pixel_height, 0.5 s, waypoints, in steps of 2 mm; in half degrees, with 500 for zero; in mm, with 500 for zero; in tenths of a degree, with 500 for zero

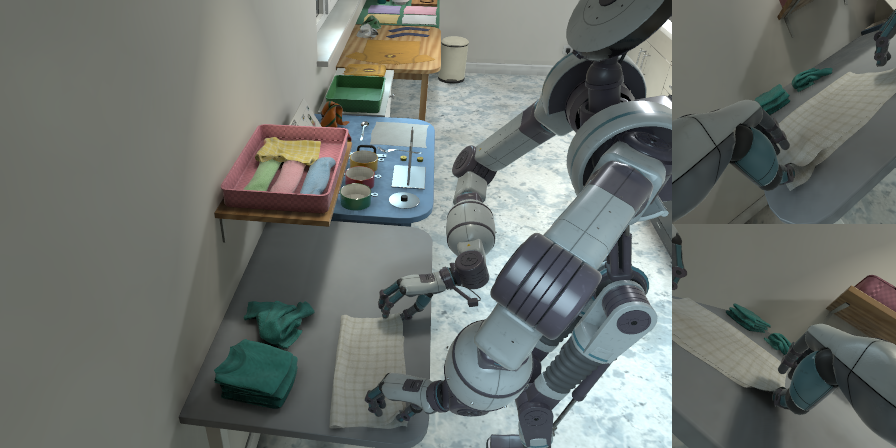R 151 1113 1204, -53 85 -4, -84 -53 -7, 29, tips 22 33 153, 30 83 155, 6 83 155. L 118 1117 877, -21 96 17, 90 26 -36, 29, tips 21 -33 153, 30 -83 155, 6 -83 154. Base. Camera 1892, -1 56 83, 100 1 0

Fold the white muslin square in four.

R397301399500500500504t500498500i500502500m500503500 L396414398499500497505t500503500i500497500m500498500 B500500500
